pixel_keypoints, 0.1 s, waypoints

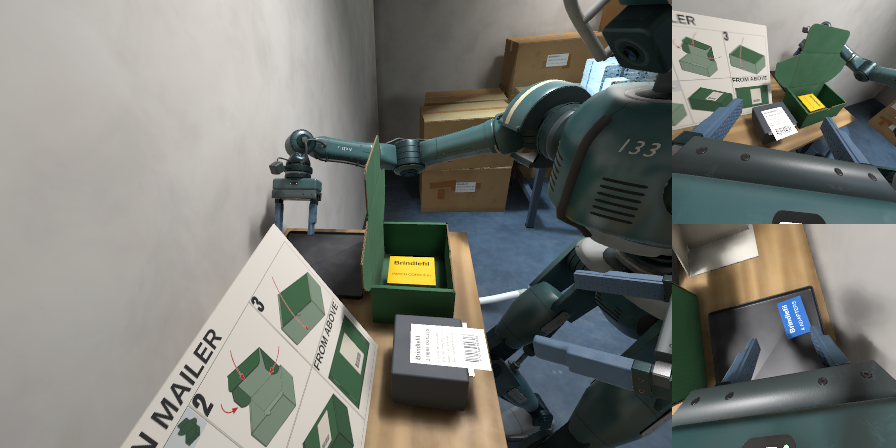R -99 14 833, -5 100 -5, -97 -4 25, 71. L 241 90 357, -63 -2 78, 70 -44 56, 110. Base. Camera 1334, -11 -85 -52

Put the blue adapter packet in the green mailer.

R454455479469532479434529480 B500500500
